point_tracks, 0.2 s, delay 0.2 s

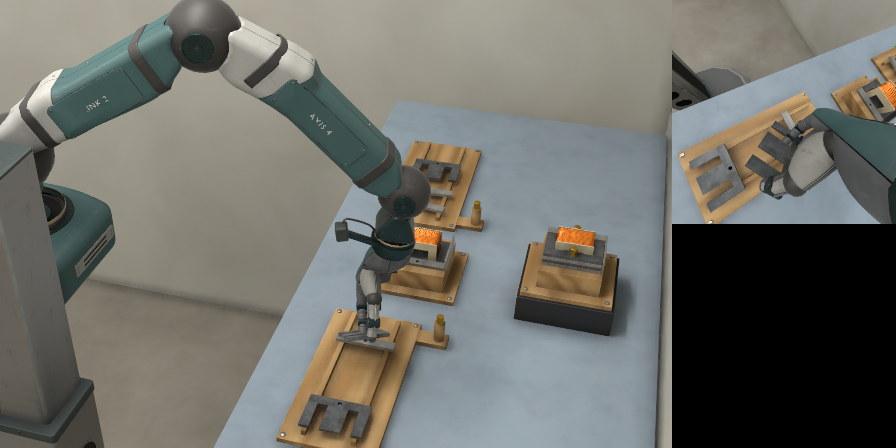R 48 162 1485, -8 100 -3, -15 2 99, 39, tips 16 10 125, 15 83 126, 6 44 63. Base. Camera 1082, 0 -82 -57
0: (373.0, 250.8, 1.489)
1: (370.1, 331.1, 1.456)
2: (363.2, 327.7, 1.514)
3: (0.016, 0.010, 0.125)
4: (0.015, 0.083, 0.126)
5: (0.006, 0.044, 0.063)
base: (0.000, 0.000, 0.000)

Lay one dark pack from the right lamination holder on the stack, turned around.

0: (381.8, 252.7, 1.481)
1: (360.6, 330.5, 1.462)
2: (370.2, 329.5, 1.502)
3: (0.016, 0.029, 0.123)
4: (0.017, 0.065, 0.124)
